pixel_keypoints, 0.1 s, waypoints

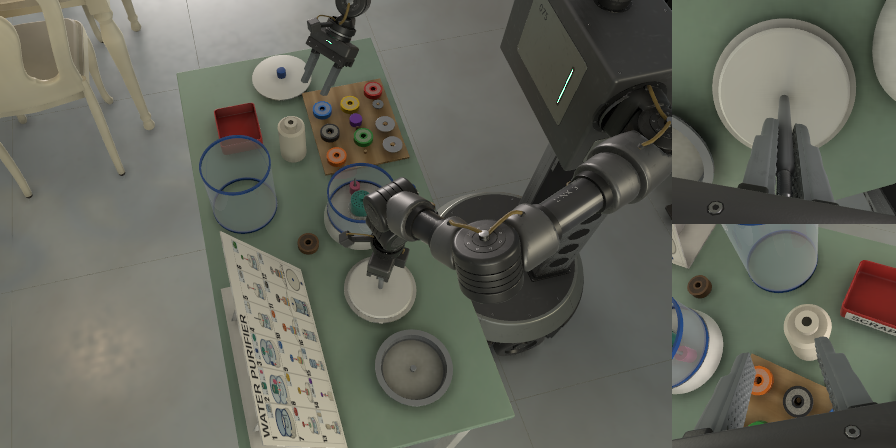R -48 -330 1481, -42 80 43, -76 -57 32, 50. L 104 104 1376, 0 49 87, 35 -82 46, 11. Camera 2077, 0 -49 -87

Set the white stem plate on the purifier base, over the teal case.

R500219499490300500468278500 L551527490548559489545570492
